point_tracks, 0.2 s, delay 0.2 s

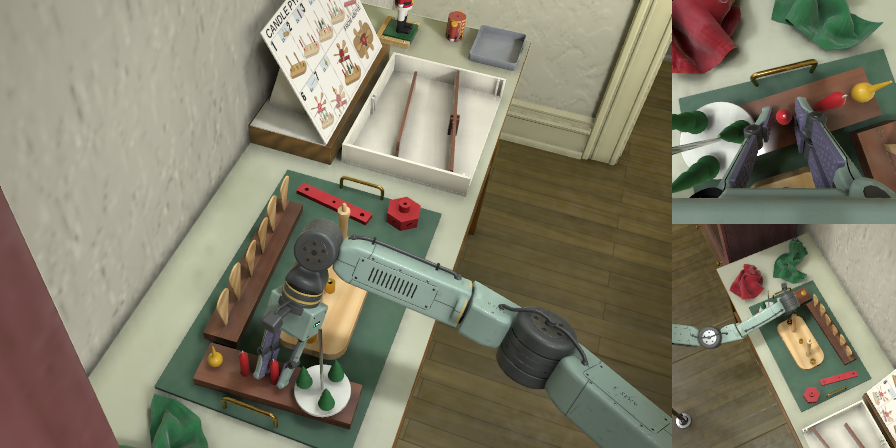R -102 248 1210, -31 88 37, -82 -44 37, 27. Base. Camera 1910, 3 -66 -75
0: (294.7, 310.8, 1.166)
1: (285.3, 377.4, 1.201)
2: (263.2, 362.9, 1.219)
base: (0.000, 0.000, 0.000)

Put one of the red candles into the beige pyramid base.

0: (295.3, 311.1, 1.166)
1: (279.0, 373.5, 1.206)
2: (269.4, 367.2, 1.213)
